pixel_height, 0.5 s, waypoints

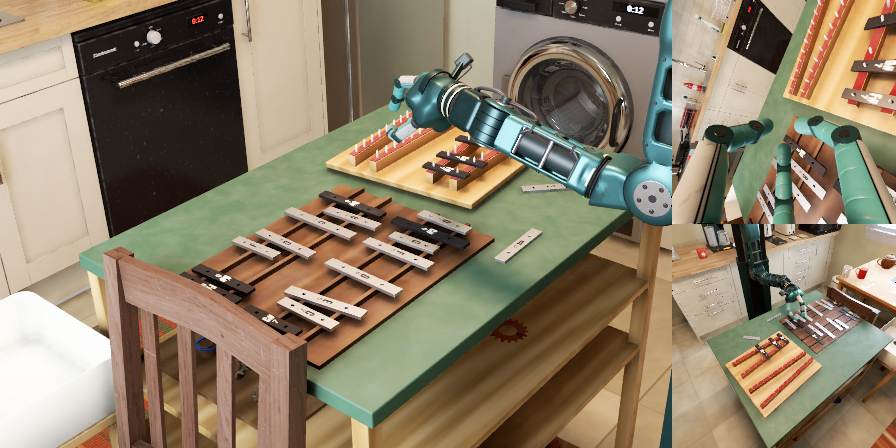R 82 627 1494, -45 54 71, 34 84 -43, 30, tips 0 -24 152, 20 12 152, -20 12 152. Base. Camera 802, -2 48 87, 100 5 0

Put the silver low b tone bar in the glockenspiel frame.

R350142166452483463501i500501500m500500500 B500500500
